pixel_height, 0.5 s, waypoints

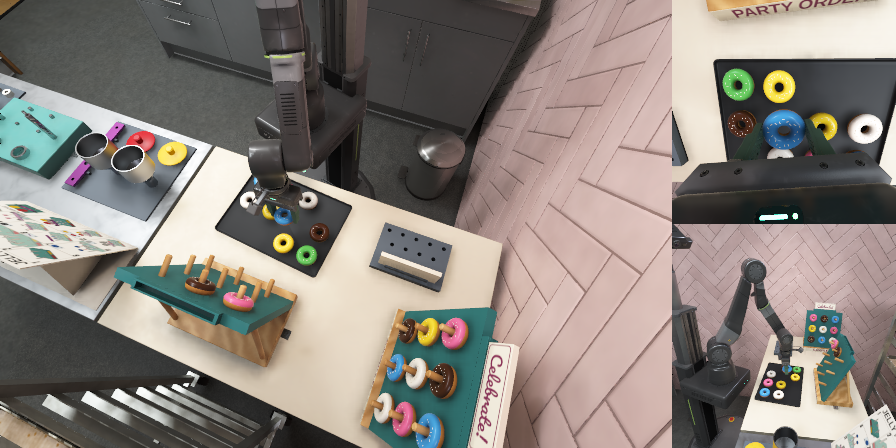R -149 802 391, 3 99 -13, -93 7 35, 57. Base. Camera 888, -1 91 41, 100 1 0

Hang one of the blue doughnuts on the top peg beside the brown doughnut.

R236220188434499516496 B500500500
